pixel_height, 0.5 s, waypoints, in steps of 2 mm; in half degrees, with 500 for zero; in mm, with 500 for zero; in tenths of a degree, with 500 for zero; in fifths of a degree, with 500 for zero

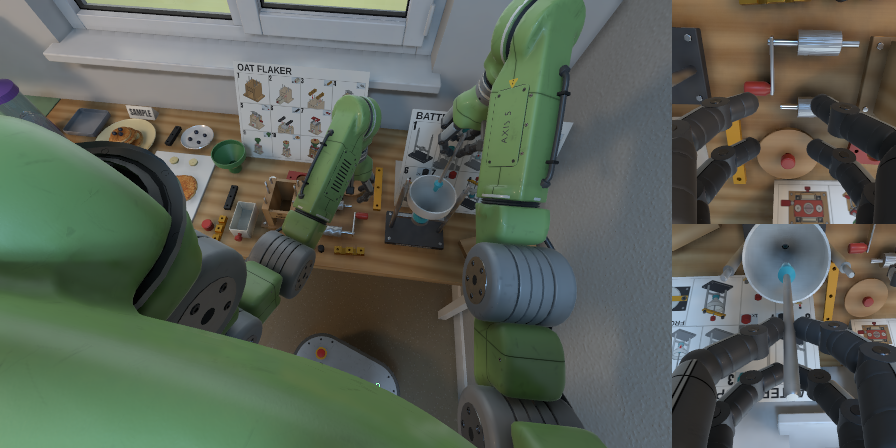R 249 453 424, 2 98 21, -99 0 13, 4, tips 19 -6 147, 18 14 147, -18 7 146, -18 -6 146. L 39 652 440, 0 100 0, -99 0 13, 35, tips 18 26 147, 18 -26 147, -18 -25 147, -18 26 146. Base. Head 27 62. Camera 1566, 0 88 47, 100 0 0

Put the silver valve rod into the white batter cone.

R444166520498500499496t500507497i500491497m500494497r500507497 L350191457500500500501t500500500i500500500m500500500r500500500
